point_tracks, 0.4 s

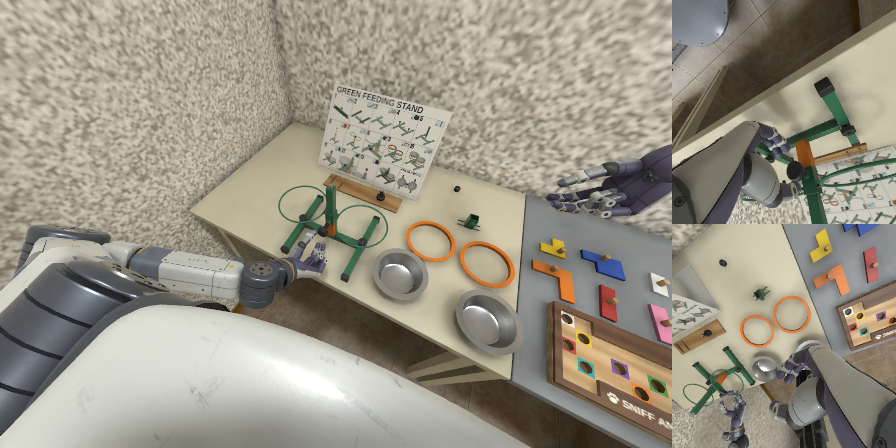R 414 -59 425, -94 15 32, 34 58 74, 32, tips 15 23 124, 24 70 126, 7 70 125, -10 40 66, -21 39 60. L -54 47 646, 46 -71 53, -22 -67 -71, 44, tips 15 -17 125, 23 -76 125, 6 -76 125, -10 -40 66, -22 -39 59. Base. Head 24 54. Camera 1493, 0 -59 -81
0: (651.3, 176.5, 0.387)
1: (567.1, 180.4, 0.406)
2: (556.4, 199.7, 0.444)
3: (0.015, 0.023, 0.124)
4: (0.024, 0.070, 0.126)
5: (0.007, 0.070, 0.125)
6: (-0.010, 0.040, 0.066)
7: (-0.021, 0.039, 0.060)
10: (291.6, 276.0, 0.582)
11: (312.3, 232.6, 0.623)
12: (318.8, 246.8, 0.669)
13: (0.015, -0.017, 0.125)
14: (0.023, -0.076, 0.125)
15: (0.006, -0.076, 0.125)
16: (-0.010, -0.040, 0.066)
17: (-0.022, -0.039, 0.059)
base: (0.000, 0.000, 0.000)
head: (0.423, 0.938)

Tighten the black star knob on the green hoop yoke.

0: (651.2, 176.5, 0.387)
1: (567.1, 180.4, 0.406)
2: (556.3, 199.8, 0.445)
4: (0.024, 0.071, 0.126)
10: (298.8, 269.4, 0.594)
11: (317.9, 227.5, 0.637)
12: (323.2, 239.9, 0.678)
13: (0.015, -0.022, 0.125)
14: (0.023, -0.073, 0.125)
15: (0.006, -0.074, 0.125)
16: (-0.010, -0.040, 0.065)
17: (-0.021, -0.039, 0.059)
